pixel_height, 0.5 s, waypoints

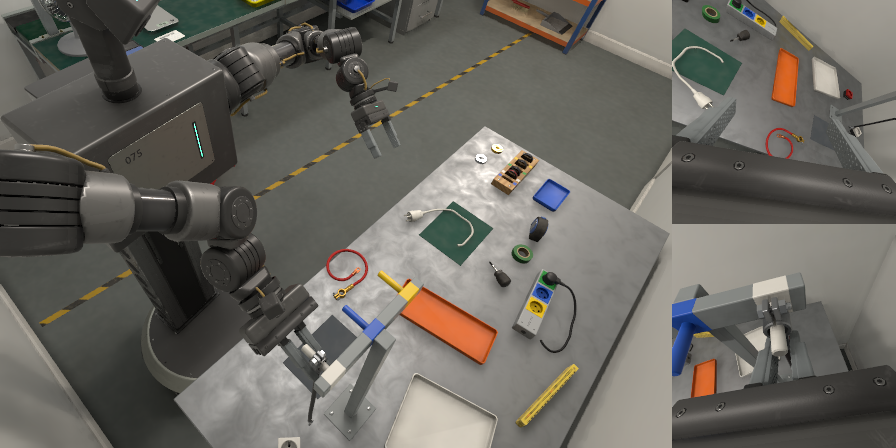R 20 645 198, 63 51 -59, -68 0 -73, 15. L 193 747 808, 49 59 -64, -55 -36 -75, 110. Base. Camera 1087, 6 80 59, 100 -8 0

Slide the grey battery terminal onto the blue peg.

R315366442500500500485 L385147339 B500500500
